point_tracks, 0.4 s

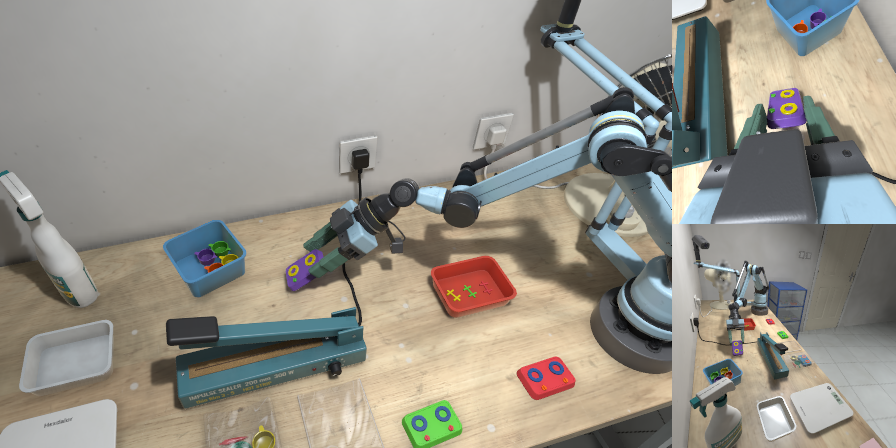R -40 65 921, -75 56 34, -20 -69 70, 54. Camera 766, 1 -71 -71
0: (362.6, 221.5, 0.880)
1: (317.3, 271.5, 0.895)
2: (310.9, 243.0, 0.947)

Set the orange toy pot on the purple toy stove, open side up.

0: (362.9, 223.4, 0.884)
1: (317.7, 272.0, 0.901)
2: (311.6, 245.5, 0.948)
